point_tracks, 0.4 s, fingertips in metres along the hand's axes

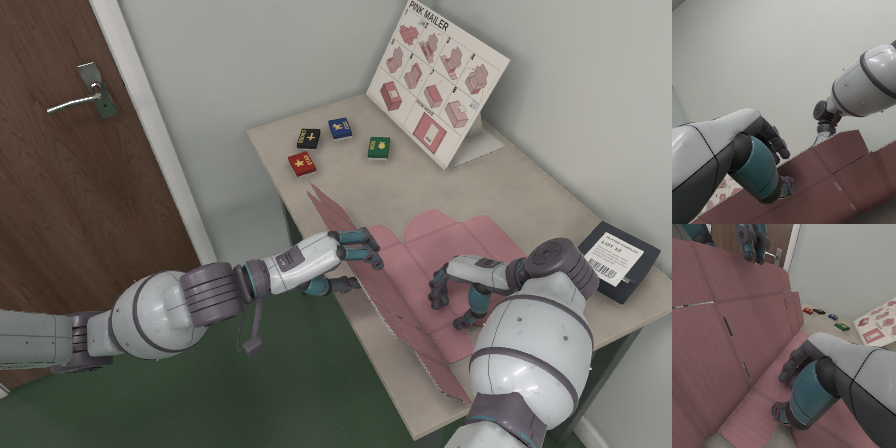R 220 168 976, -21 73 65, -57 -63 52, 34, tips 21 30 153, 30 85 154, 6 85 154. L 45 80 853, 72 20 67, -56 74 38, 32, tips 21 -32 154, 30 -84 155, 6 -84 154. Base. Camera 864, -7 -69 -72
0: (473.0, 268.3, 0.897)
1: (458.6, 320.1, 0.961)
2: (439.4, 299.8, 0.990)
3 thumb: (0.021, 0.030, 0.153)
4 index: (0.030, 0.085, 0.154)
5 middle: (0.006, 0.085, 0.154)
10: (308.4, 259.3, 0.773)
11: (353.1, 280.8, 0.863)
12: (370.8, 259.4, 0.843)
13 thumb: (0.021, -0.032, 0.154)
14 index: (0.030, -0.084, 0.155)
15 middle: (0.006, -0.084, 0.154)
base: (0.000, 0.000, 0.000)

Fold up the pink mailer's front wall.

0: (473.3, 272.2, 0.903)
1: (459.4, 324.4, 0.966)
2: (438.3, 301.8, 0.997)
3 thumb: (0.018, 0.025, 0.154)
10: (310.2, 259.8, 0.775)
11: (354.2, 281.5, 0.865)
12: (372.1, 260.2, 0.846)
13 thumb: (0.022, -0.032, 0.153)
